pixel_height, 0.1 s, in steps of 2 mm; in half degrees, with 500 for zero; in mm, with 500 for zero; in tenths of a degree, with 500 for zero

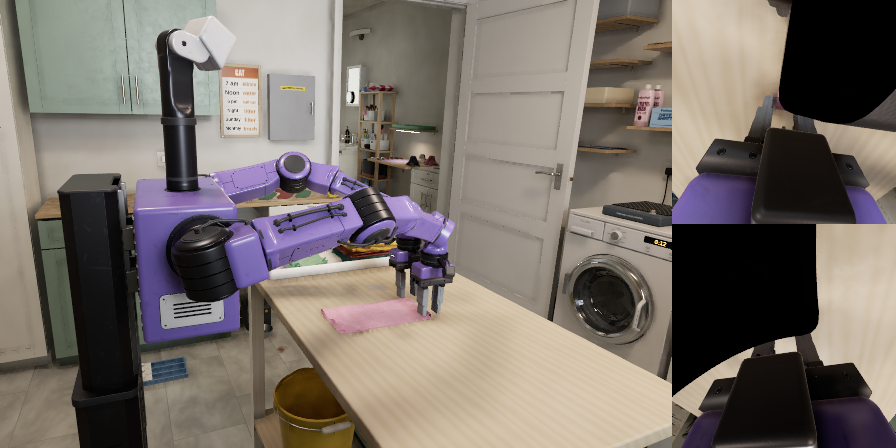R 250 491 1092, -1 100 1, 92 0 39, 32. L 210 489 1196, 3 100 -6, -93 0 -37, 32. Base. Camera 1357, 1 24 97, 100 -2 0

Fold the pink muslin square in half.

R428310429500501501500 L406294429500500500500 B500500500
